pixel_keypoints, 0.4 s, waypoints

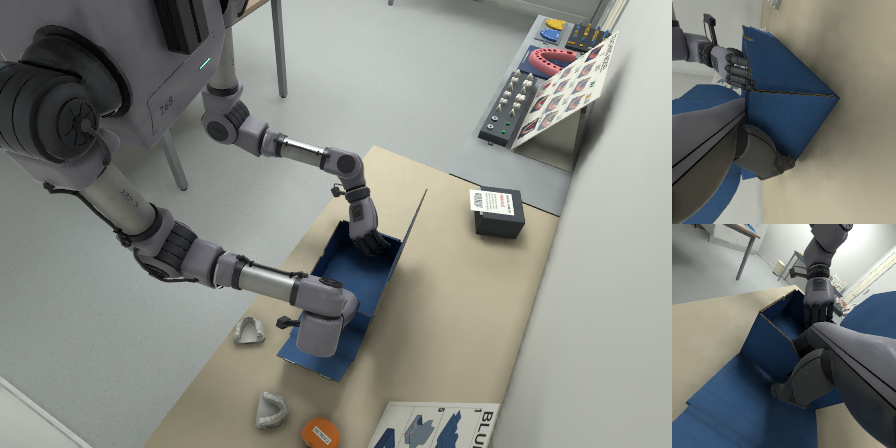R -10 212 990, 0 54 84, 32 -80 51, 20, tips 15 30 125, 22 65 126, 5 64 126, -12 65 121, -32 66 109. L 108 63 1122, 60 65 47, 30 -73 61, 6, tips 14 -36 124, 21 -56 124, 5 -57 125, -12 -57 122, -30 -57 109. Base. Camera 944, 3 -61 -79

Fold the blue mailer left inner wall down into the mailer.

R494604501492645503496625499t500505498i500497499m500498499r500497500l501497500 L512491506540532501539539505t500488496i500502499m500501499r500503499l500500500 B500500500
